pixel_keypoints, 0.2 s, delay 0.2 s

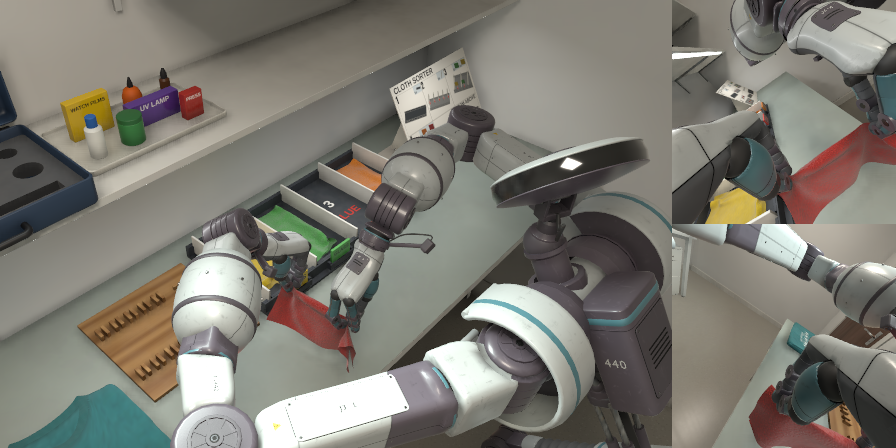R 30 204 1282, -9 82 57, -66 38 -65, 0, tips 19 49 152, 32 55 152, 5 63 156. L -94 127 1374, 4 73 69, -67 53 -52, 0, tips 18 -46 154, 26 -64 155, 6 -60 154. Base. Camera 1131, 2 -78 -63

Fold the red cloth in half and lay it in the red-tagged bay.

R520579500t505524491i496488494m502489494 L451527500t506471488i503521491m500508495 B503432500
